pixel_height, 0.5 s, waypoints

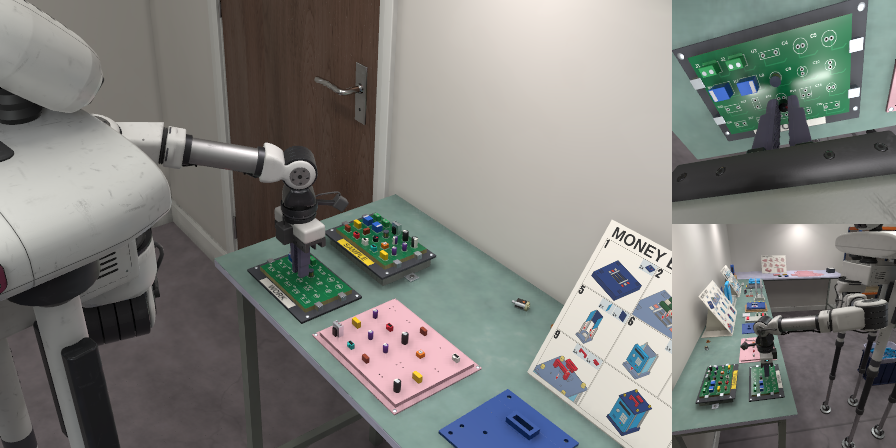R -63 906 1288, 0 100 -1, 57 -1 -82, 11. Base. Camera 953, 0 53 85, 100 -1 0

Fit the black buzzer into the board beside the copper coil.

R298268043500500500489 B500500500
